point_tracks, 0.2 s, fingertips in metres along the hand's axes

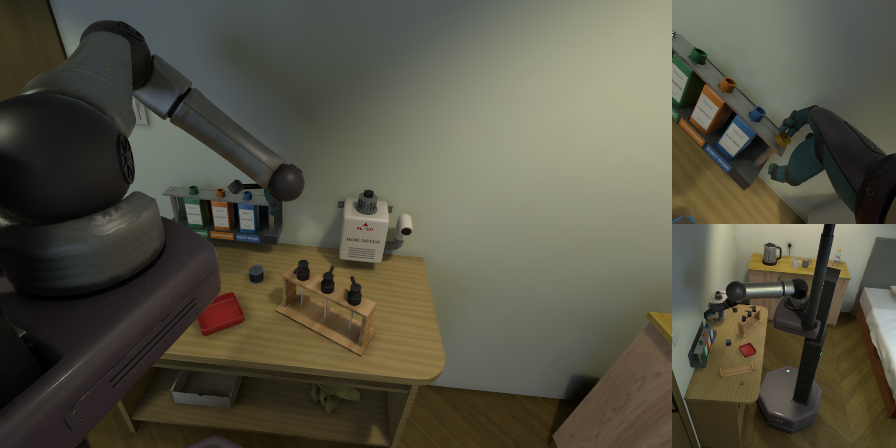R -173 -60 940, -16 56 81, -20 -82 53, 54, tips 15 13 124, 24 81 125, 6 82 126, -10 40 66, -22 39 59. Base. Camera 676, 8 -83 -55
0: (271.3, 170.2, 0.843)
1: (272.1, 211.7, 0.920)
2: (269.3, 190.1, 0.960)
3 thumb: (0.015, 0.013, 0.124)
4 index: (0.024, 0.081, 0.125)
5 middle: (0.006, 0.082, 0.126)
6 ring: (-0.010, 0.040, 0.066)
7 little: (-0.022, 0.039, 0.059)
base: (0.000, 0.000, 0.000)

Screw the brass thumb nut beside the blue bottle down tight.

0: (271.3, 168.6, 0.845)
1: (272.1, 209.8, 0.922)
2: (269.3, 190.7, 0.959)
3 thumb: (0.015, 0.018, 0.124)
5 middle: (0.006, 0.078, 0.126)
7 little: (-0.022, 0.039, 0.060)
